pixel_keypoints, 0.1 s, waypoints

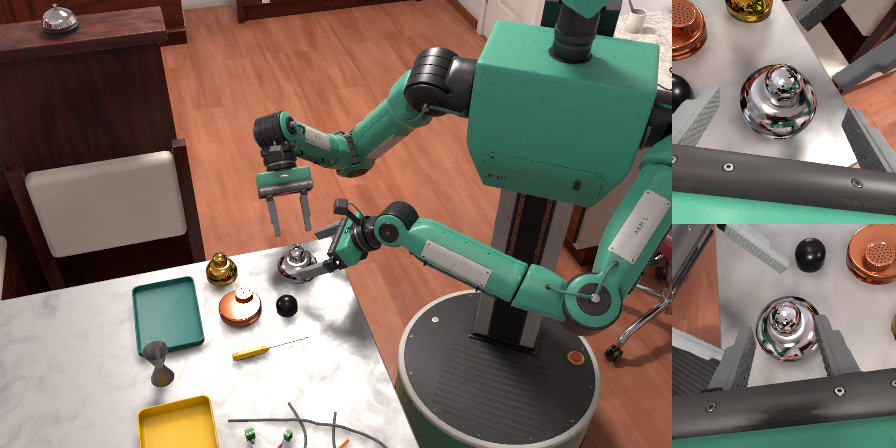R -90 8 1448, 19 98 -9, -97 17 -19, 53. L -48 60 1440, -78 29 56, 28 -64 71, 110. Camera 1048, 0 -75 -66

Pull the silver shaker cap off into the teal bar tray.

R448442499476522499442531499 L509532517473524516454588517
